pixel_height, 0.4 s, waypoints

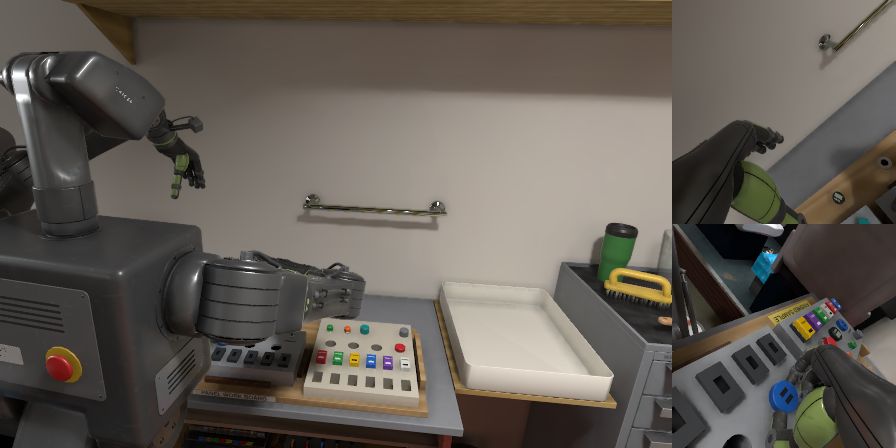R -269 627 912, 0 100 0, -97 -1 -24, 18, tips 17 24 106, 17 68 107, 6 45 63, -11 43 56, -22 42 50. L -367 254 1027, 0 100 0, -22 0 -98, 96, tips 15 12 123, 21 -106 124, 4 -106 125, -13 -107 122, -28 -104 102. Base. Camera 681, 1 31 95, 100 -3 0

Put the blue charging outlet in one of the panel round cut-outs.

R223342054501501499506t499495500i500504500m500500500r501500500l501500500 L187188427500500500500 B500500500
